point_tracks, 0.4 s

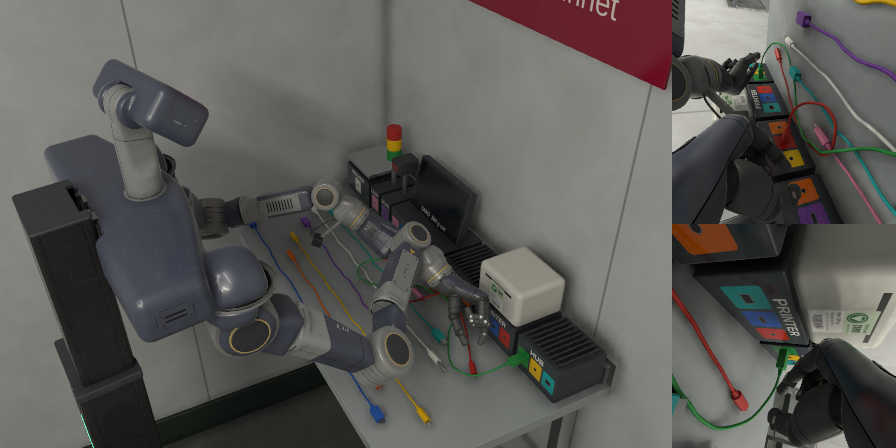R 280 237 1430, 5 98 -18, 100 -6 -3, 7, tips 15 32 124, 15 64 126, 7 43 74, -10 40 66, -21 39 60. L 158 79 1640, 68 38 63, -42 -50 75, 5, tips 15 -32 124, 15 -62 125, 7 -44 74, -10 -40 66, -21 -39 59. Base. Camera 1091, -5 -82 -57
0: (466.2, 279.9, 1.452)
1: (464.9, 338.4, 1.431)
2: (477.8, 337.7, 1.430)
3: (0.015, 0.032, 0.124)
4: (0.015, 0.064, 0.126)
5: (0.007, 0.043, 0.074)
6: (-0.010, 0.040, 0.066)
7: (-0.021, 0.039, 0.060)
10: (369.3, 237.7, 1.564)
11: (399.4, 253.5, 1.649)
12: (404.8, 259.3, 1.630)
13: (0.015, -0.032, 0.124)
14: (0.015, -0.062, 0.125)
15: (0.007, -0.044, 0.074)
16: (-0.010, -0.040, 0.066)
17: (-0.021, -0.039, 0.059)
base: (0.000, 0.000, 0.000)

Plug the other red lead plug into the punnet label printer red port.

0: (465.5, 284.5, 1.459)
1: (464.4, 342.7, 1.438)
2: (477.3, 342.0, 1.437)
3: (0.014, 0.032, 0.124)
4: (0.016, 0.064, 0.126)
5: (0.006, 0.043, 0.073)
6: (-0.010, 0.041, 0.066)
10: (369.3, 237.8, 1.563)
11: (399.4, 253.6, 1.649)
12: (404.8, 259.4, 1.630)
13: (0.015, -0.032, 0.125)
14: (0.016, -0.062, 0.126)
16: (-0.010, -0.041, 0.065)
17: (-0.021, -0.039, 0.060)
